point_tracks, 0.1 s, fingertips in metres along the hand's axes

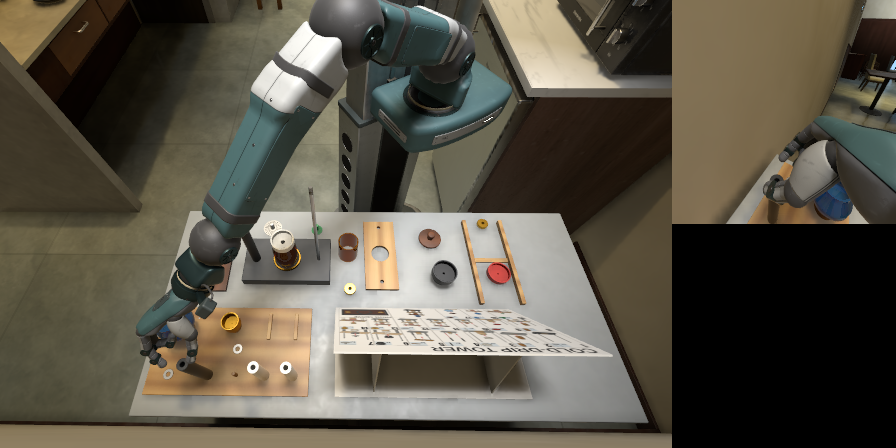R -280 235 567, 9 91 40, -99 12 -6, 19, tips 15 23 124, 15 71 126, 6 43 74. Base. Camera 787, -1 -53 -85
0: (153.3, 301.7, 0.519)
1: (186.0, 356.2, 0.568)
2: (163.0, 359.5, 0.566)
3 thumb: (0.015, 0.023, 0.124)
4 index: (0.015, 0.071, 0.126)
5 middle: (0.006, 0.043, 0.074)
base: (0.000, 0.000, 0.000)

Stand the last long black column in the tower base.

0: (154.6, 303.2, 0.525)
1: (186.8, 357.0, 0.574)
2: (163.9, 360.2, 0.572)
3 thumb: (0.016, 0.023, 0.125)
5 middle: (0.006, 0.043, 0.075)
